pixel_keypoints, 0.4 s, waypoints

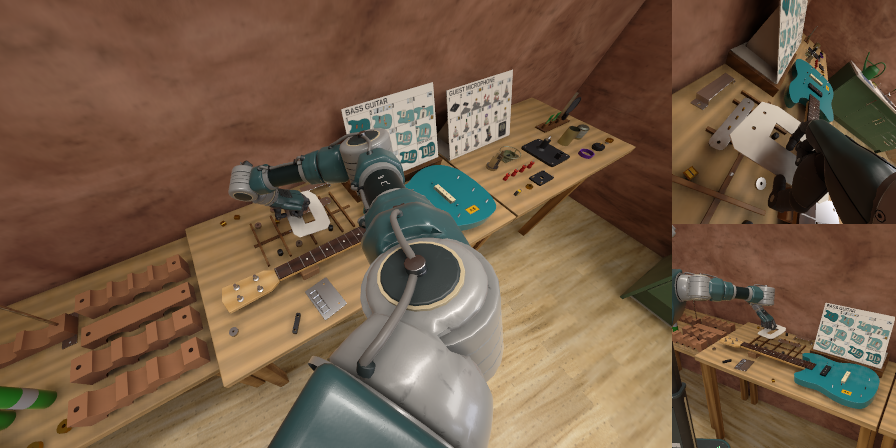R -138 -29 811, 0 60 80, 91 -33 25, 25, tips 17 20 107, 16 74 108, 6 45 63, -10 43 56, -22 41 51. Base. Head -57 53. Camera 768, 0 -60 -80

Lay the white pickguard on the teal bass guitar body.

R451446498452488501461483496t500512497i502487495m500500500r500500500l500500500 B449482394 E501500
